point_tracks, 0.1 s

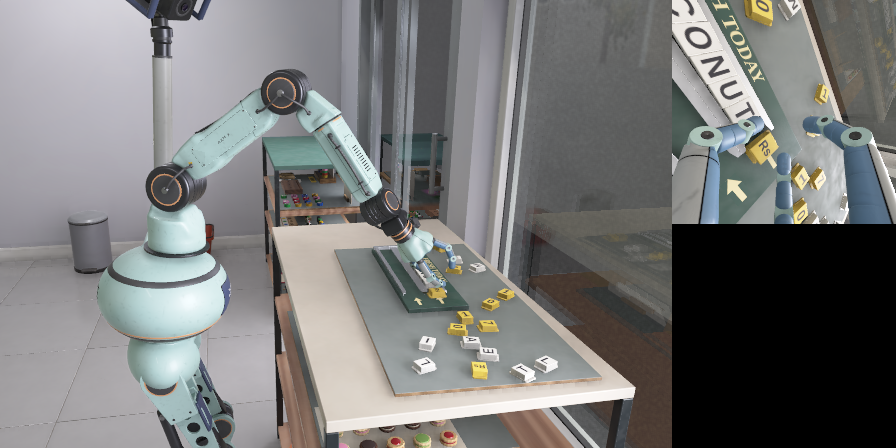R 267 126 1500, 65 66 38, 58 -11 -81, 51, tips 0 -34 147, 29 16 147, -29 16 147. Base. Camera 658, 1 -95 -31
0: (411.7, 241.9, 1.455)
1: (429.9, 273.1, 1.529)
2: (450.1, 272.0, 1.472)
3: (0.000, -0.034, 0.147)
4: (0.029, 0.016, 0.147)
5: (-0.029, 0.016, 0.147)
base: (0.000, 0.000, 0.000)

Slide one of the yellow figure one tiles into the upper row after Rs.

0: (415.6, 235.4, 1.476)
1: (428.6, 265.9, 1.559)
2: (452.5, 260.6, 1.514)
3: (0.000, -0.035, 0.146)
4: (0.030, 0.017, 0.147)
5: (-0.030, 0.017, 0.147)
